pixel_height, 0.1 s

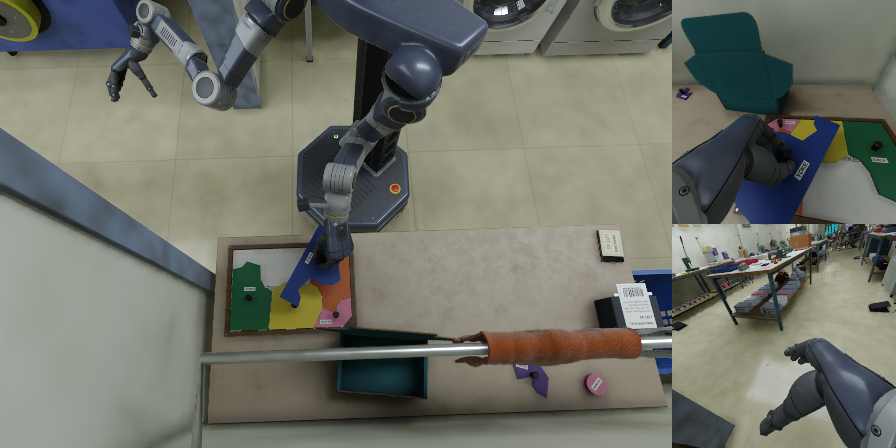R -611 1033 748, 8 71 -70, -99 0 -11, 96, tips 15 -12 123, 21 106 124, 4 106 125, -13 107 122, -28 104 102. L -48 1032 242, -45 86 -23, -45 0 89, 3, tips 15 -36 124, 15 -62 126, 7 -45 64, -10 -42 58, -21 -41 53. Base. Camera 1133, 0 95 31, 100 0 0

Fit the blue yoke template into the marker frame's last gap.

R133094101 L310259102500519500497t501492497i501508498m500500500r500500500l501500500 B500500500
